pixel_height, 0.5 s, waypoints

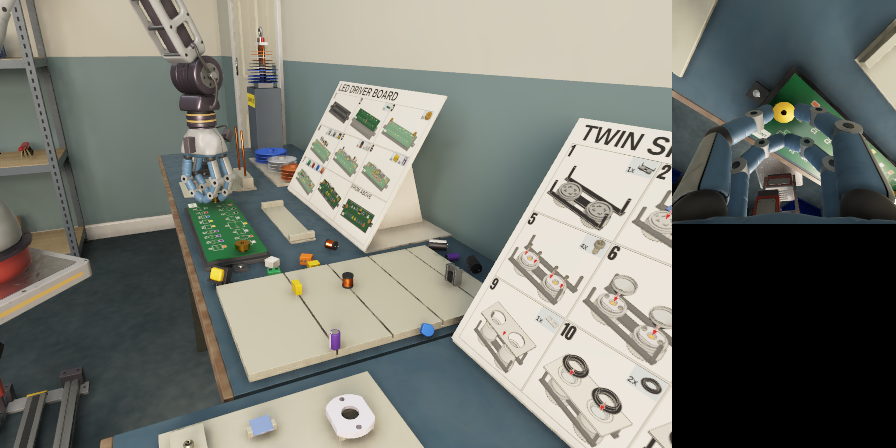R -278 300 923, 0 100 -3, 91 -1 -41, 19, tips 18 -17 146, 18 18 146, -18 6 142, -18 -6 142. Base. Camera 339, 0 37 93, 100 0 0

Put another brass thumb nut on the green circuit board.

R206193039501636501485t499515494i503478491m500491496r500509496 B500500500
